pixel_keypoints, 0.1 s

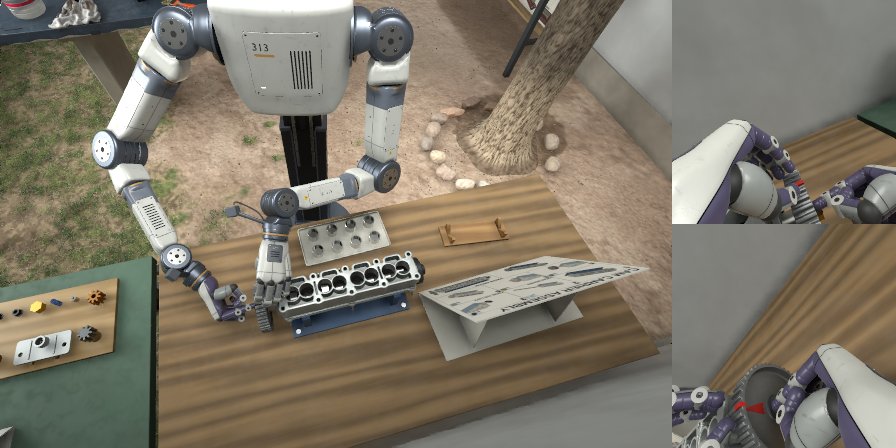R -207 206 847, 99 6 12, -6 100 -1, 0, tips 21 44 80, 18 44 123, 6 44 75, -10 40 66, -23 38 59. L -179 168 794, -29 80 52, -21 -58 79, 12, tips 15 -34 124, 21 -61 126, 4 -61 125, -12 -62 122, -28 -64 109. Base. Camera 950, 1 -49 -87

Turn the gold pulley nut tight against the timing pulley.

R369627499418623499418635499t500501500i499505502m500500500r500500500l500500500 L434552508424598512424618504t495509502i500500500m500500500r500500499l500500500 B500500500
